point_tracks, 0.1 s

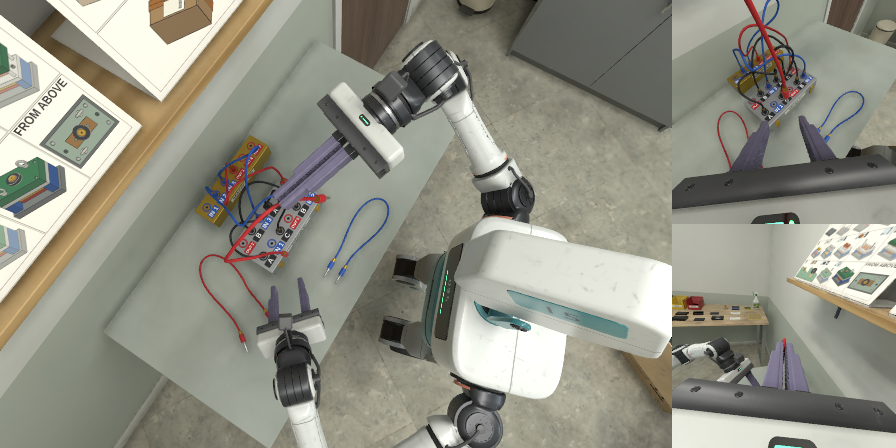R -72 -38 518, -76 64 14, -61 -77 18, 5. L -112 150 836, -16 -48 86, 96 -29 2, 53. Base. Camera 1085, 0 -22 -97
0: (348.8, 140.4, 0.501)
1: (290.3, 202.7, 0.516)
2: (280.2, 189.9, 0.520)
10: (289.8, 324.7, 0.732)
11: (302.0, 282.8, 0.836)
12: (271.8, 292.3, 0.835)
base: (0.000, 0.000, 0.000)

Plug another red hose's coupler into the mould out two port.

0: (348.8, 140.4, 0.501)
1: (289.4, 201.6, 0.516)
2: (281.1, 191.0, 0.520)
10: (289.8, 324.7, 0.732)
11: (302.0, 282.8, 0.836)
12: (271.8, 292.2, 0.835)
